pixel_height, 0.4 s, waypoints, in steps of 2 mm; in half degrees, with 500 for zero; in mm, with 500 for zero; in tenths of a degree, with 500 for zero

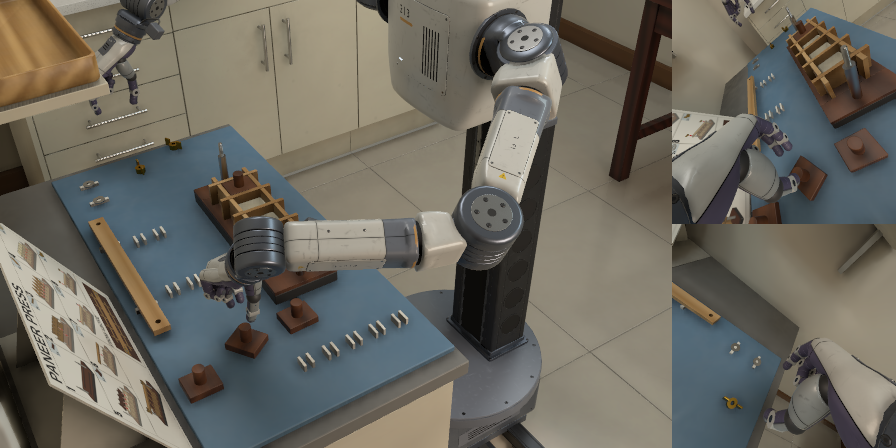R -485 783 1462, 0 100 0, -85 0 -52, 40, tips 16 9 124, 15 85 125, 6 44 74, -10 40 66, -21 39 59. L -178 868 932, -1 100 0, 60 1 -80, 32, tips 15 -23 124, 24 -70 125, 6 -71 126, -10 -40 66, -22 -39 59. Base. Camera 1758, -2 60 80, 100 3 0

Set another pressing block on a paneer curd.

R114103488500502500501t499500500m500500500r500500500l500500500 L242311443499502500501t500500500i500500500m500500500r500500500l500500500 B500499500
